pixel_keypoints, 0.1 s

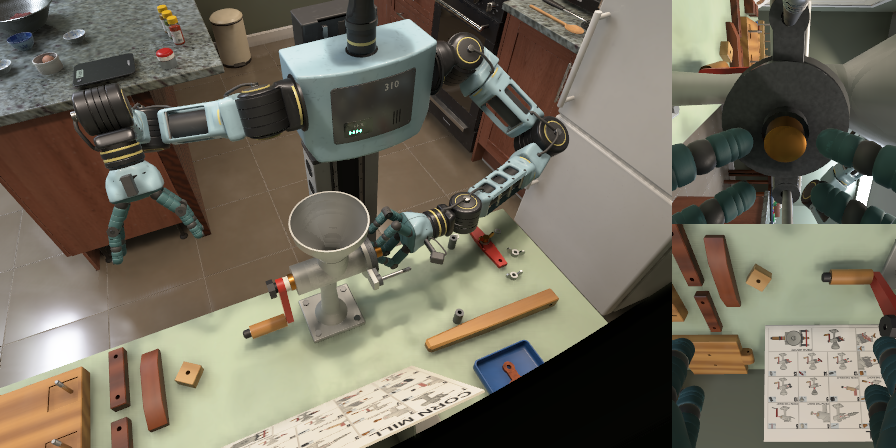R -301 27 711, 23 91 34, 93 -31 21, 112, tips 19 -66 131, 19 66 131, -19 66 131, -19 -66 131. L 63 46 835, -93 31 -20, -5 -65 -76, 33, tips 19 25 109, 19 -24 109, -19 -25 109, -19 24 109. Base. Camera 832, -5 -65 -76

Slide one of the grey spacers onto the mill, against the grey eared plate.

R295422500283541500361504500t500500500i500500500m500500500r500500500 L590501503t500500500i500500500m500500500r500500500 B500500500
